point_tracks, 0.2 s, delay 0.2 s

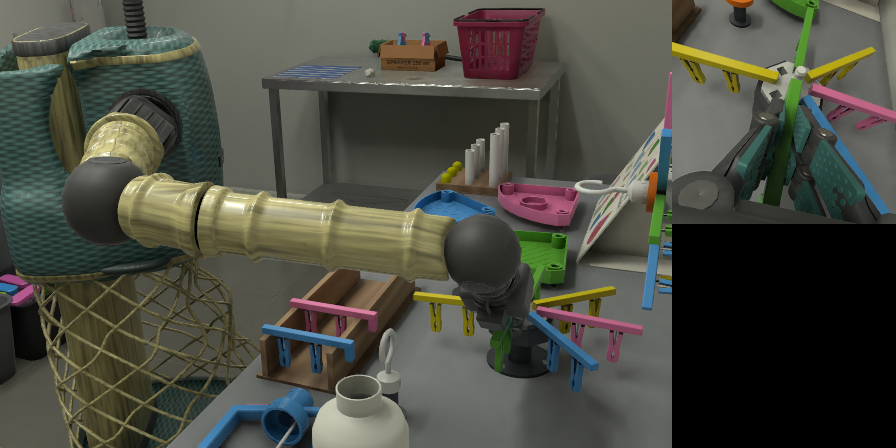R 239 126 1046, 33 41 85, 91 10 -40, 10. Camera 615, -5 -93 -36
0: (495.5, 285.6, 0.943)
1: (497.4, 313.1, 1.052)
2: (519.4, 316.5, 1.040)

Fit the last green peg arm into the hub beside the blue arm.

0: (497.5, 288.8, 0.939)
1: (502.1, 315.1, 1.046)
2: (516.8, 317.4, 1.038)
